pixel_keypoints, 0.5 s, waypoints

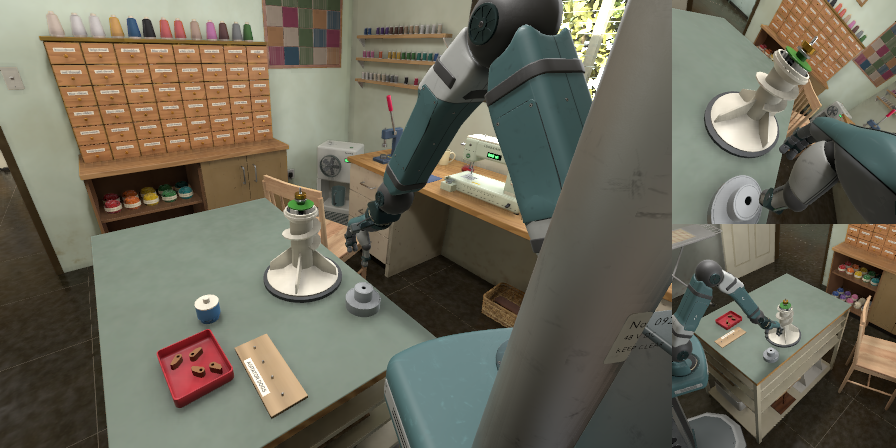R 57 79 878, -2 88 47, -40 -43 81, 57, tips 15 11 125, 21 83 125, 4 84 125. Base. Camera 635, 2 -89 -46

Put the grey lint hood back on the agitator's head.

R529522525535595520520567526t500498500i500501500m500501500 B500500500
